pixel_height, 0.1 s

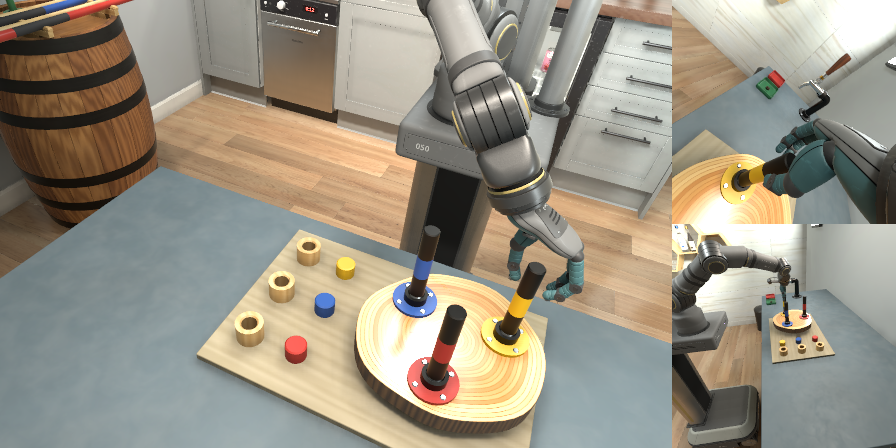R 263 404 390, -2 100 0, 84 1 -55, 30, tips 13 18 104, 20 61 105, 5 60 105. Base. Camera 577, 4 64 76, 100 -6 0

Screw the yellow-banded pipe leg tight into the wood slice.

R530280171500443498488t500504500i500491500m500495500 B500500500
